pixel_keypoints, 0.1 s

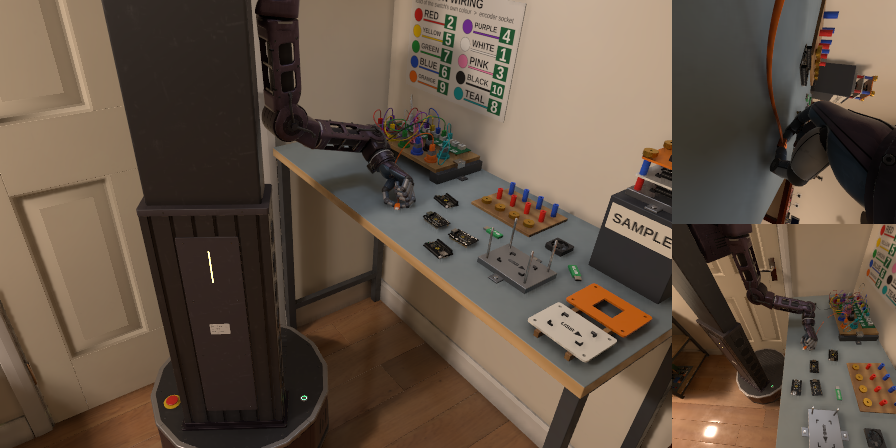R 154 -41 1282, -17 94 -30, 98 12 -18, 2, tips 15 28 90, 15 50 92, 5 36 57, -8 34 51, -18 33 46. Base. Camera 1446, 1 -85 -53

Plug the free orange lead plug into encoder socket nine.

R567406497557471499563471500t502517491i504483489m500500498r500500498l500501498 B500500500
